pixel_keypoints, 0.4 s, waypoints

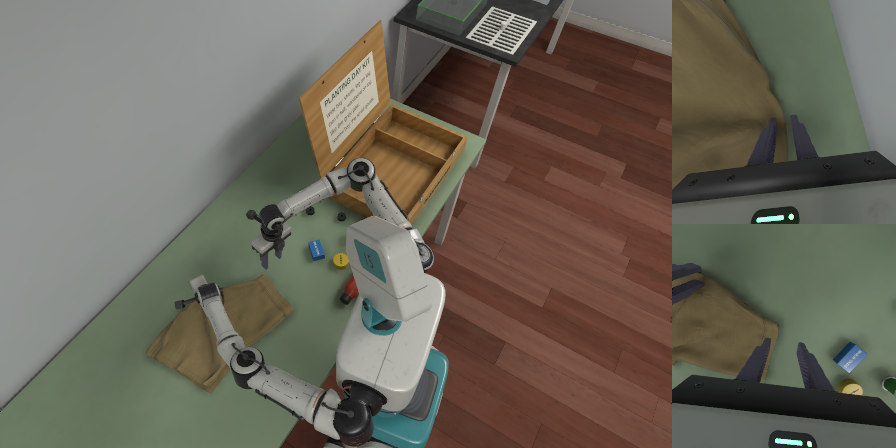R -220 123 1745, -11 56 82, 69 -55 47, 49. L -470 254 1769, -34 16 93, -45 -89 -1, 26. Base. Camera 1621, 0 -58 -81

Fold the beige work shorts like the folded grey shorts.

L368605496361596497368617497 B500500500
